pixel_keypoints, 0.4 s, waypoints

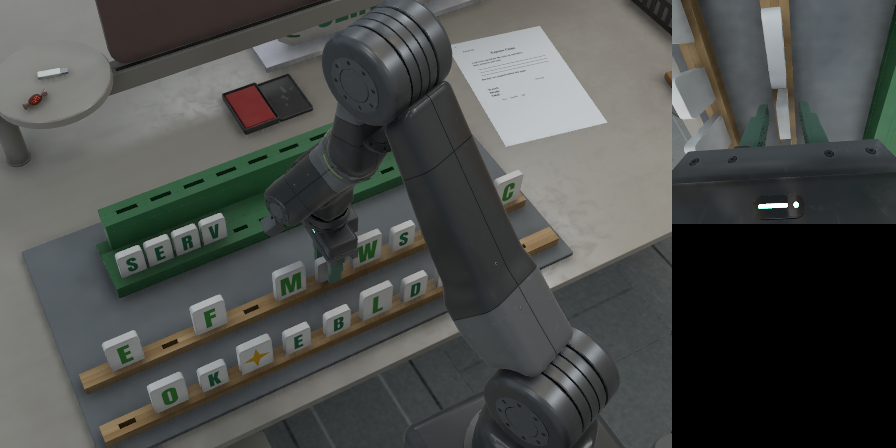R -13 65 1434, 0 62 78, -46 -69 55, 36. Base. Camera 1223, 0 -62 -78

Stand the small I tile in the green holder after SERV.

R489489500493567507488553493 B500500500
